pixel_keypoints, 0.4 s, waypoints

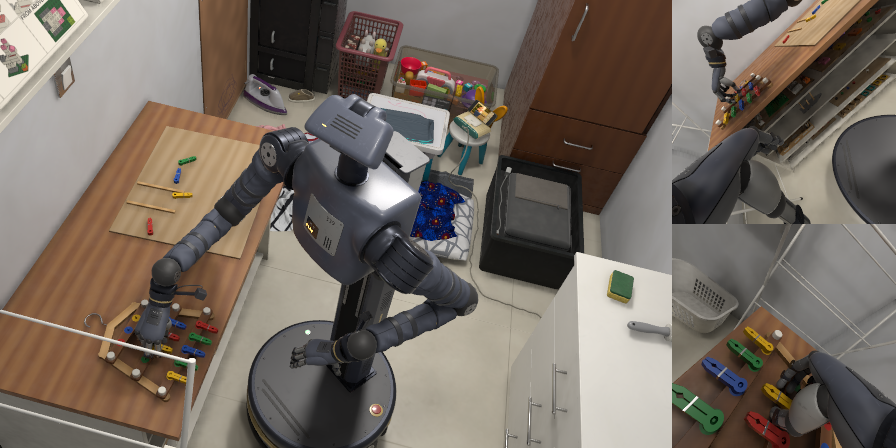R -470 329 1767, -12 66 75, -24 71 -66, 26, tips 15 25 125, 22 66 125, 3 67 123, -11 45 114, -21 39 60. L -50 380 1787, -11 66 75, 93 33 -15, 96, tips 15 12 123, 21 -106 124, 4 -106 125, -13 -107 122, -28 -104 102. Base. Camera 1622, 11 -66 -74

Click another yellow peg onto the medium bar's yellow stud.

R320638491328666490322684493t500501500i500499500m500500501r498505504l500500500 L485672500
